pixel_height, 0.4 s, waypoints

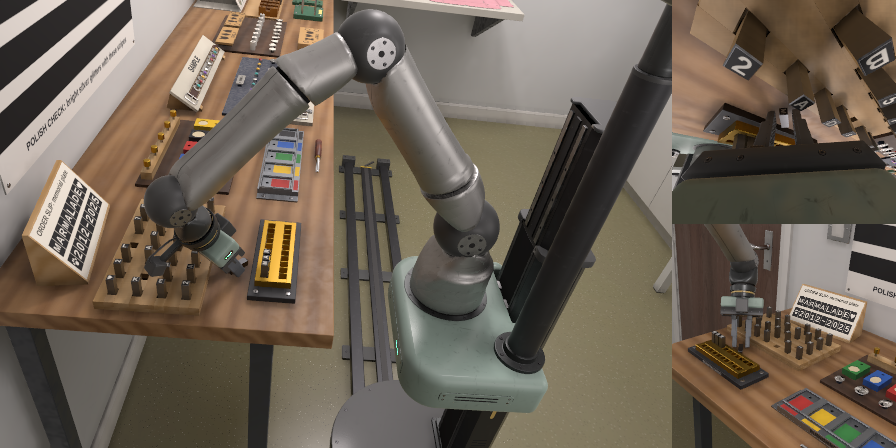R -115 670 732, 33 86 38, -76 0 65, 23. Base. Camera 687, 7 60 79, 99 -11 0

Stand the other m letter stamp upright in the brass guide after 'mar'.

R231264017500500500477 B500500500
